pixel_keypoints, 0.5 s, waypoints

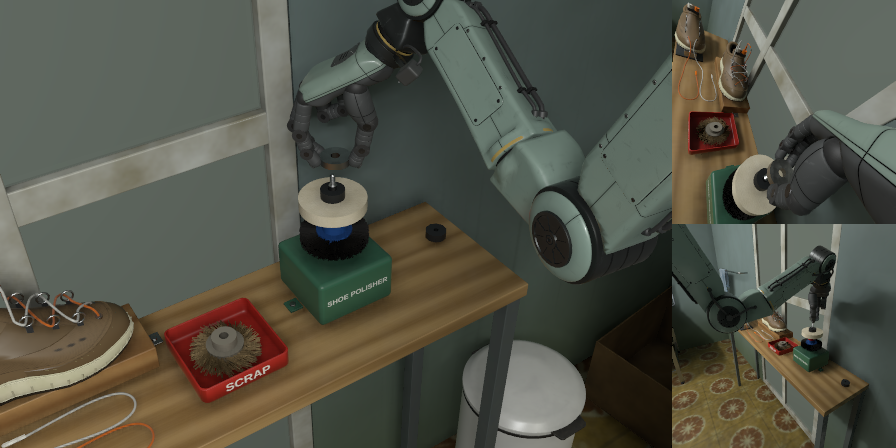R -2 -98 1074, 2 79 62, -97 -13 20, 35, tips 20 27 149, 31 81 150, 8 83 150, -13 52 68. Camera 827, -2 -79 -61

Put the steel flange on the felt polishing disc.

R493285504509405505481399502t500513497i499494499m500494499r500500500
